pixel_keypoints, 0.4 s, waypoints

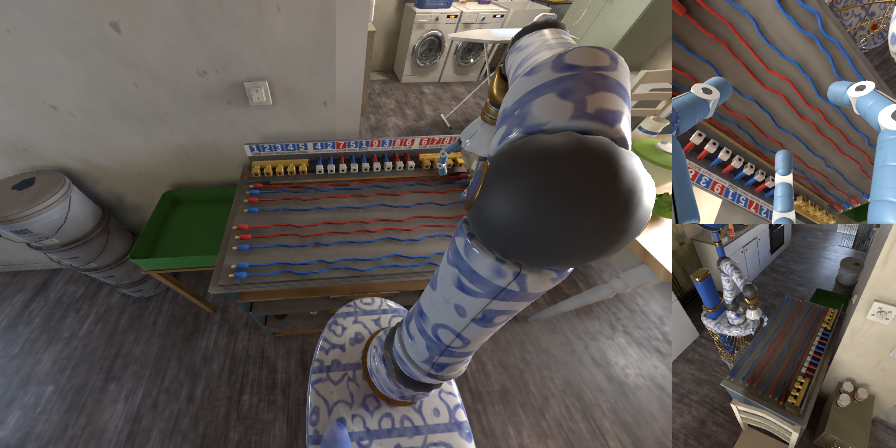R 305 -108 536, 4 59 81, -95 28 -15, 84, tips 0 -55 147, 41 24 147, -41 24 147. Base. Head -4 53. Camera 652, 0 -60 -80

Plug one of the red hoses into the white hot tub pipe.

R502373724506412706495436686t500516500i483490500m517490500 B501499501 E500499
